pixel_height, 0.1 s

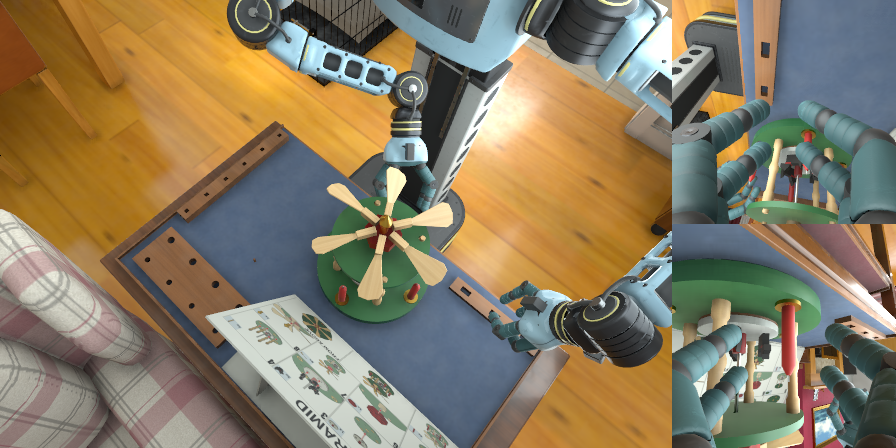R 158 791 430, 3 63 -78, 100 0 4, 59, tips 19 -38 131, 19 37 131, -19 37 131, -19 -38 131. L 309 733 189, -20 93 31, -60 14 -79, 19, tips 18 18 131, 19 -18 131, -19 -18 131, -19 17 131. Base. Camera 884, 2 90 44, 100 -3 0

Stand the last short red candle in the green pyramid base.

R388185114509500501501t500500500i500500500m500501500r500499500 L508314151500500500501t500500500i500500500m500500500r500500500 B500500500
